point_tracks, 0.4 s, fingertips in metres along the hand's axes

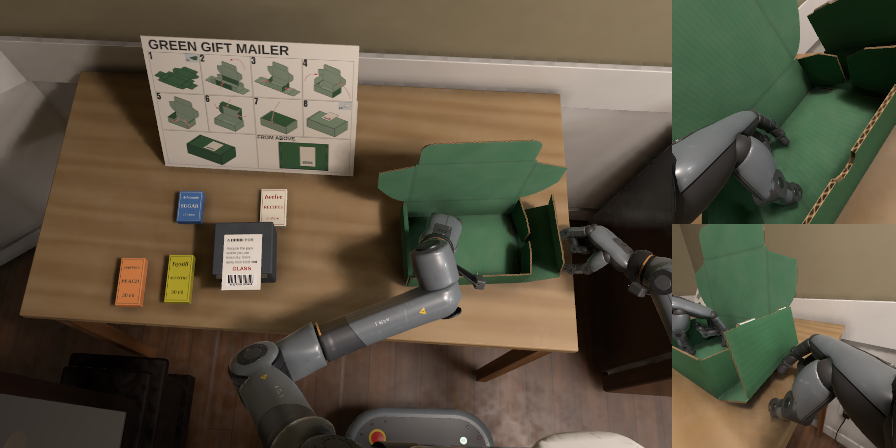R 466 62 1239, -65 29 70, -22 -96 19, 22, tips 16 20 123, 26 72 125, 6 44 75, -13 40 66. L 223 46 1253, 3 34 94, -31 89 -32, 37, tips 15 -9 123, 27 -81 124, 6 -44 73, -13 -40 65. Base. Camera 1213, -2 -35 -94
0: (617.7, 237.3, 1.154)
1: (563.6, 262.8, 1.235)
2: (557.7, 243.3, 1.243)
3 thumb: (0.016, 0.020, 0.123)
4 index: (0.026, 0.072, 0.125)
5 middle: (0.006, 0.044, 0.075)
6 ring: (-0.013, 0.040, 0.066)
10: (450.7, 225.6, 1.140)
11: (438.3, 257.7, 1.244)
12: (445.3, 232.8, 1.262)
13 thumb: (0.015, -0.009, 0.123)
14 index: (0.027, -0.081, 0.124)
15 middle: (0.006, -0.044, 0.073)
16 ring: (-0.013, -0.040, 0.065)
base: (0.000, 0.000, 0.000)

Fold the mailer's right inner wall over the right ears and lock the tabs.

0: (617.3, 232.5, 1.150)
1: (563.8, 257.9, 1.234)
2: (555.6, 239.5, 1.233)
10: (448.0, 229.4, 1.154)
11: (436.1, 259.5, 1.259)
12: (442.7, 236.0, 1.275)
13 thumb: (0.017, -0.011, 0.124)
14 index: (0.026, -0.081, 0.125)
